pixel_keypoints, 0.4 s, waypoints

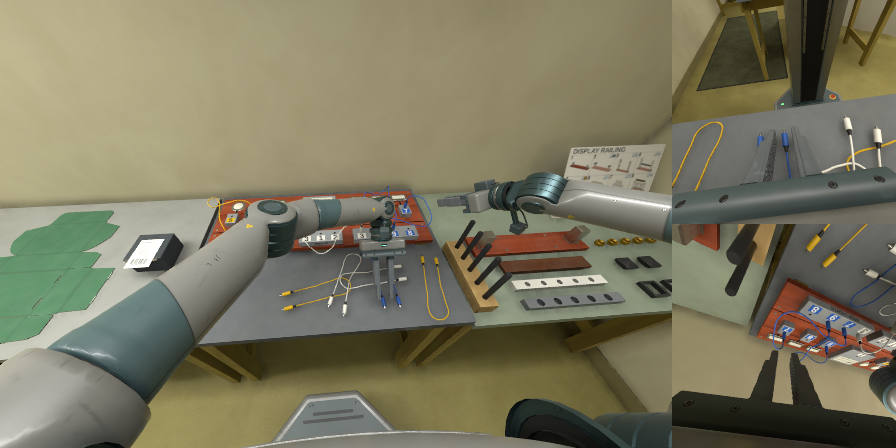R 350 -72 716, -31 -3 95, -91 28 -29, 21. L 147 212 678, 6 100 3, -100 6 -6, 26. Base. Camera 682, 0 -69 -73

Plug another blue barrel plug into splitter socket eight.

R642461500 L544551527539609527554607527 B500500500
